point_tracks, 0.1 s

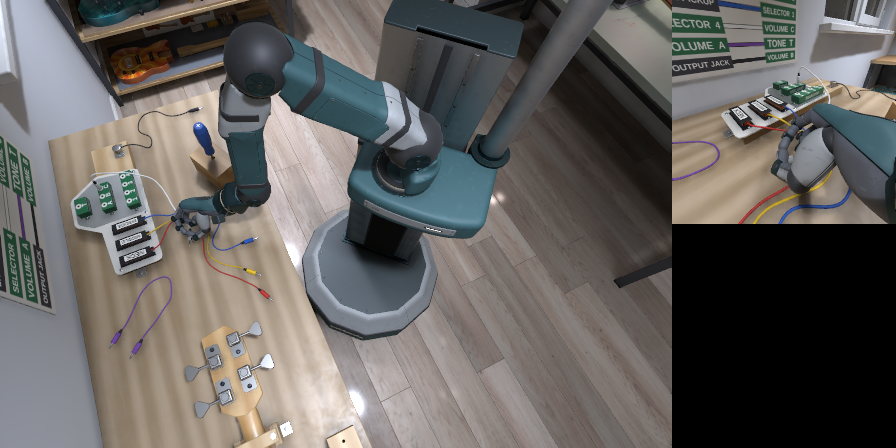R -372 29 953, -44 80 42, -82 -55 18, 0, tips 18 38 105, 21 51 107, 7 44 65. Base. Camera 1712, 3 -43 -90
0: (198.8, 194.8, 0.903)
1: (187.8, 237.0, 0.952)
2: (181.8, 232.6, 0.955)
3: (0.018, 0.038, 0.105)
4: (0.021, 0.051, 0.107)
5: (0.007, 0.044, 0.065)
base: (0.000, 0.000, 0.000)

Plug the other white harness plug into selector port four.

0: (196.8, 194.8, 0.901)
1: (188.1, 236.8, 0.954)
2: (181.9, 232.6, 0.957)
3: (0.018, 0.039, 0.104)
4: (0.020, 0.052, 0.106)
5: (0.007, 0.043, 0.069)
